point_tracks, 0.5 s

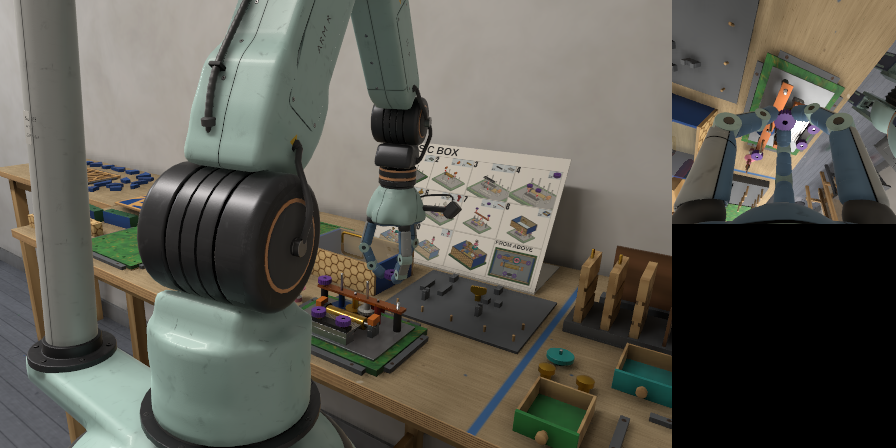R 96 80 878, -1 95 30, -70 21 -68, 19, tips 0 -16 146, 15 9 146, -16 9 146. Base. Camera 466, 1 -95 -30
0: (395.3, 201.5, 0.841)
1: (399.1, 267.2, 0.891)
2: (384.5, 273.5, 0.864)
3: (0.000, -0.016, 0.146)
4: (0.015, 0.009, 0.146)
5: (-0.016, 0.009, 0.146)
base: (0.000, 0.000, 0.000)

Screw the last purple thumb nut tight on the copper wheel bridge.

0: (401.3, 222.9, 0.847)
1: (402.3, 288.2, 0.892)
2: (393.7, 292.6, 0.875)
3: (0.000, -0.004, 0.140)
4: (-0.001, 0.000, 0.137)
5: (-0.001, 0.000, 0.137)
